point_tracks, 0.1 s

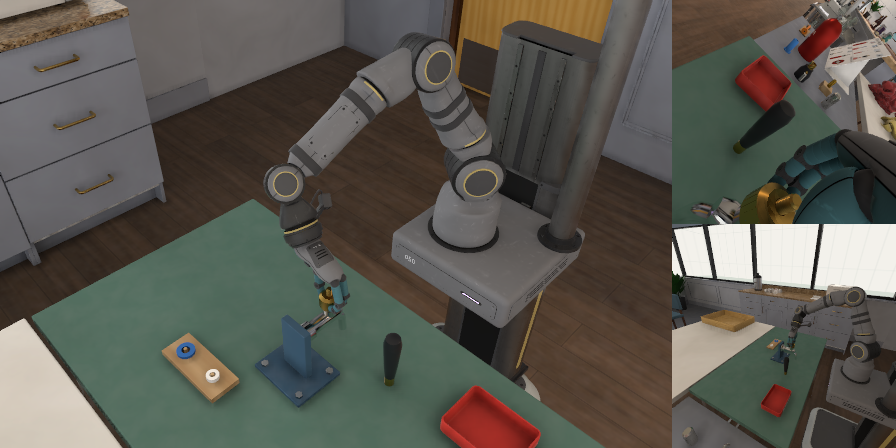R -12 129 1048, -1 77 64, 60 51 -61, 27, tips 13 18 105, 20 59 105, 5 57 105. Base. Camera 899, 0 -77 -64
0: (328.1, 245.7, 0.971)
1: (319.9, 289.5, 1.062)
2: (336.3, 305.8, 1.033)
3: (0.013, 0.018, 0.105)
4: (0.020, 0.059, 0.105)
5: (0.005, 0.057, 0.105)
base: (0.000, 0.000, 0.000)

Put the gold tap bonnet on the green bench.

0: (328.3, 244.0, 0.970)
1: (320.0, 293.7, 1.051)
2: (337.6, 298.5, 1.043)
3: (0.015, 0.035, 0.101)
4: (0.019, 0.049, 0.102)
5: (0.005, 0.051, 0.102)
